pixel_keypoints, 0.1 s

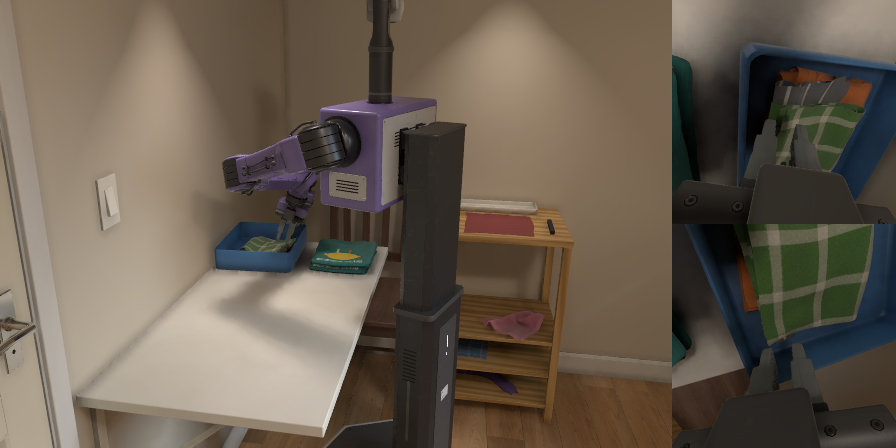R -148 -10 2163, -25 90 36, -95 -29 7, 18. L -169 41 1989, -31 88 37, -93 -35 5, 18. Base. Camera 1526, 0 -95 -31

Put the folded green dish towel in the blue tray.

R462436497461487497451483497 L454458497440506497452511497
